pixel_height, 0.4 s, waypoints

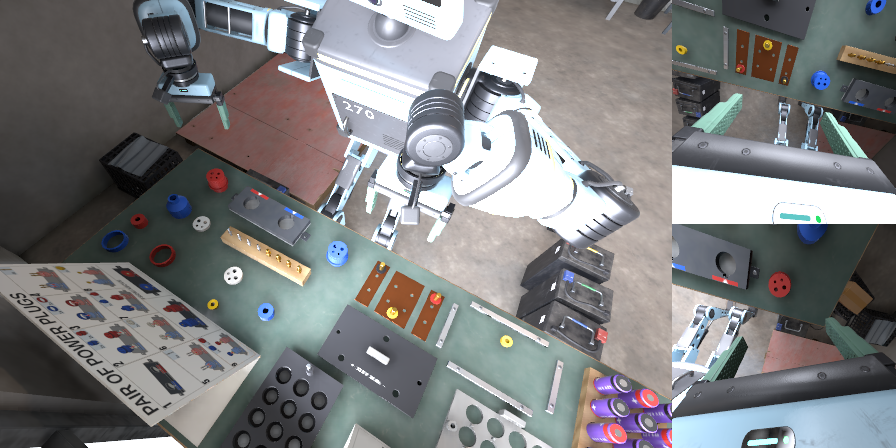R -320 553 645, 0 100 0, -100 0 3, 110. L 132 477 312, 0 100 0, -87 0 50, 110. Base. Camera 754, 3 85 53, 100 -3 0

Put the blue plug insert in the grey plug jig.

R202121202500500500500 L401218278500500500500 B576483493
